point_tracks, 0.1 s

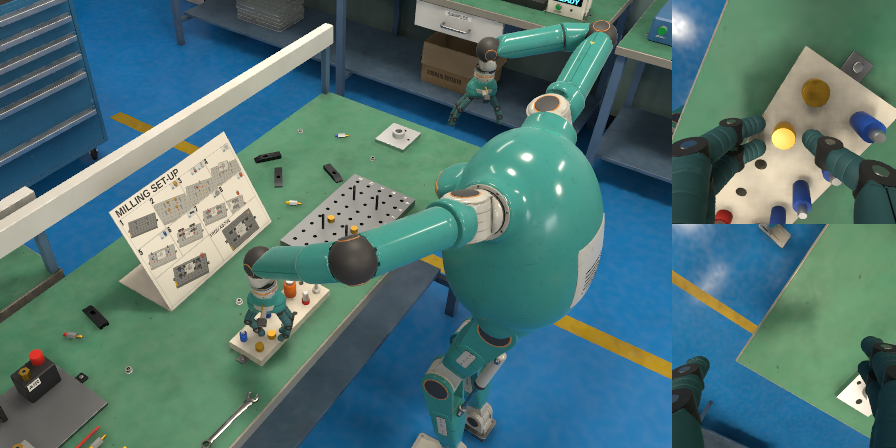R 430 -320 2066, -2 75 66, -100 2 -6, 126, tips 0 -75 146, 12 74 147, -12 74 147. L -156 261 1625, 4 75 66, -99 -3 10, 31, tips 0 25 146, 12 -24 147, -12 -23 146. Base. Camera 1311, 1 -75 -66
0: (481.2, 84.4, 1.987)
1: (498.1, 118.7, 2.070)
2: (451.3, 119.4, 2.061)
3: (0.000, -0.075, 0.146)
4: (0.012, 0.074, 0.147)
5: (-0.012, 0.074, 0.147)
10: (264.8, 296.9, 1.546)
11: (260.0, 330.2, 1.627)
12: (280.8, 331.2, 1.622)
13: (0.000, 0.025, 0.146)
14: (0.012, -0.024, 0.147)
15: (-0.012, -0.023, 0.146)
base: (0.000, 0.000, 0.000)

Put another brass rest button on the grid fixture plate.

0: (481.2, 84.5, 1.987)
1: (498.0, 118.7, 2.070)
2: (451.2, 119.4, 2.061)
10: (264.8, 296.9, 1.546)
11: (262.0, 330.2, 1.626)
12: (278.6, 331.1, 1.622)
13: (0.000, 0.019, 0.146)
14: (0.012, -0.018, 0.147)
15: (-0.012, -0.019, 0.147)
